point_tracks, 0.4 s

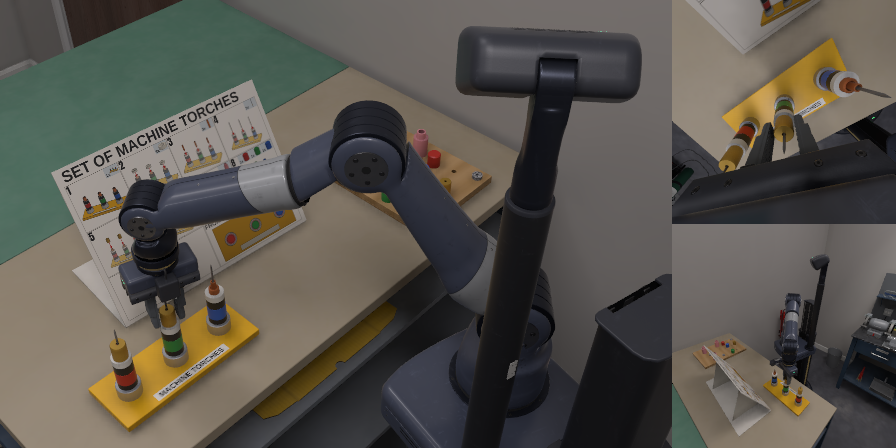R -270 145 1354, -1 74 68, 87 -32 36, 30. Base. Camera 1147, 0 -74 -67
0: (156.6, 260.6, 1.273)
1: (151.6, 319.3, 1.345)
2: (181.4, 307.9, 1.364)
base: (0.000, 0.000, 0.000)

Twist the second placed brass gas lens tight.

0: (156.9, 260.0, 1.273)
1: (162.8, 325.2, 1.336)
2: (170.7, 301.7, 1.373)
